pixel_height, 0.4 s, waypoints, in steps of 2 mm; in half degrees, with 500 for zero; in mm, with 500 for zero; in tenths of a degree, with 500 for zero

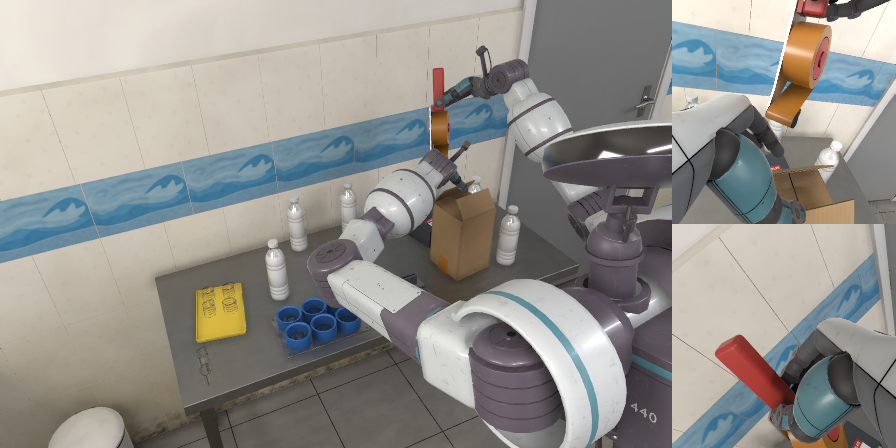R 302 608 1592, -83 52 20, 36 22 91, 16, tips 19 40 152, 29 75 154, 6 77 154. L 323 804 1418, 60 73 33, 49 0 -87, 42, tips 21 -15 153, 22 -100 155, 9 -54 93. Base. Camera 1942, -3 55 83, 100 5 0

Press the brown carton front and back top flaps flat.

R472101660476520523485t502533486i501477491m501488495 L453186561502497497501t500500500i500500500m500500500 B500500500
